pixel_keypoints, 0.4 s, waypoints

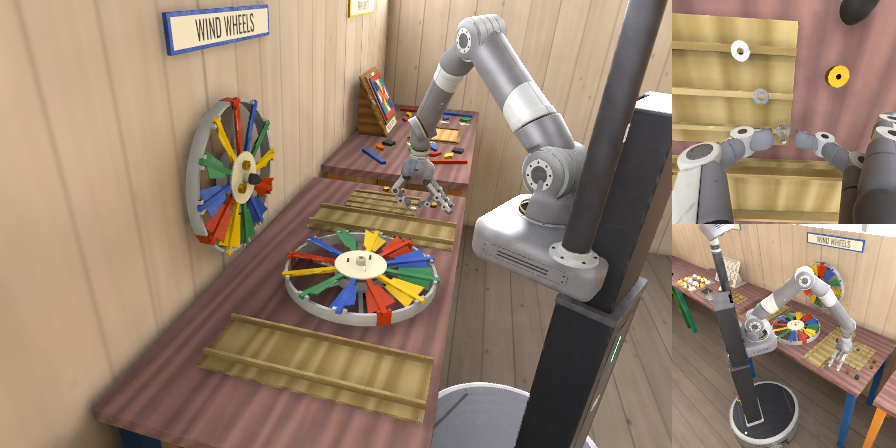R 274 -66 1657, -2 89 45, 96 15 -25, 22, tips 0 -24 158, 30 121 160, 0 21 160, -30 123 159. Base. Camera 1520, 2 -89 -46

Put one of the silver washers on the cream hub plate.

R580427503572473502580476503t500500500i500504496m500500500r500502499 B500500500
